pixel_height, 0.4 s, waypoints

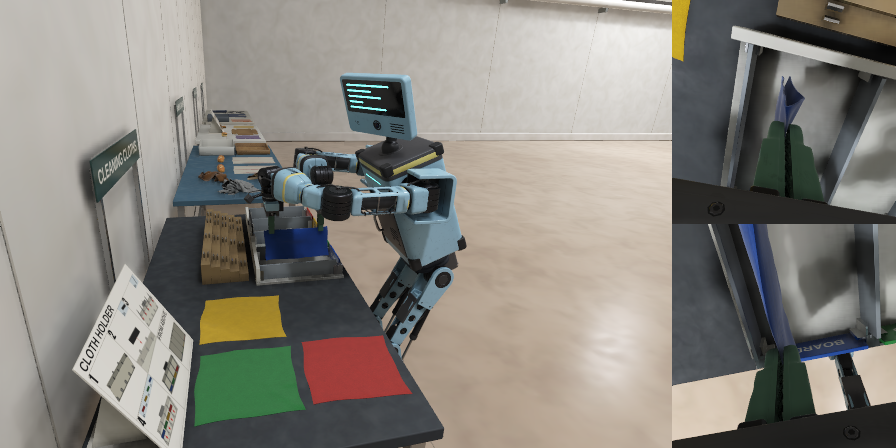R -40 565 1507, 0 100 0, -26 0 96, 2. L -224 564 1459, 0 100 0, -26 0 97, 2. Base. Camera 743, 1 34 94, 100 -4 0

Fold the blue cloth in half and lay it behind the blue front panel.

R323233159500501500501 L274236159500501500501 B500500500
